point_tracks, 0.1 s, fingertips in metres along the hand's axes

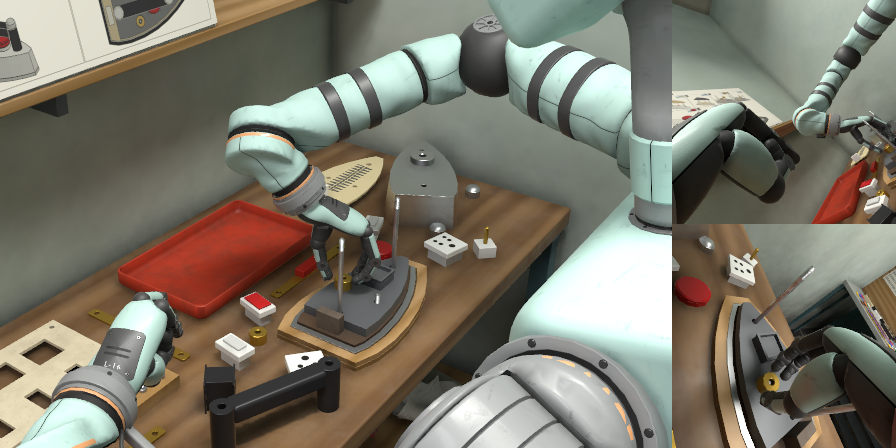R 8 60 1113, -3 87 49, 100 5 -2, 23, tips 13 22 105, 21 56 105, 5 57 105. L -147 96 814, 16 6 98, -14 99 -4, 0, tips 18 -37 67, 15 -39 104, 5 -37 62. Base. Camera 650, 3 -87 -49
0: (345.0, 184.6, 1.054)
1: (324.3, 270.8, 1.114)
2: (358.8, 272.4, 1.113)
3 thumb: (0.013, 0.022, 0.105)
4 index: (0.021, 0.056, 0.105)
5 middle: (0.005, 0.057, 0.105)
10: (118.8, 338.2, 0.696)
11: (170.6, 340.4, 0.814)
12: (173.8, 318.3, 0.815)
13 thumb: (0.018, -0.037, 0.067)
14 index: (0.015, -0.039, 0.104)
15 middle: (0.005, -0.037, 0.062)
base: (0.000, 0.000, 0.000)

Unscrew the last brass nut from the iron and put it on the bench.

0: (345.0, 184.5, 1.055)
1: (326.4, 266.7, 1.123)
2: (356.5, 276.7, 1.105)
3 thumb: (0.013, 0.021, 0.105)
4 index: (0.021, 0.057, 0.105)
10: (119.0, 338.2, 0.696)
11: (170.8, 340.3, 0.814)
12: (174.0, 318.3, 0.815)
14 index: (0.015, -0.039, 0.105)
15 middle: (0.005, -0.036, 0.062)
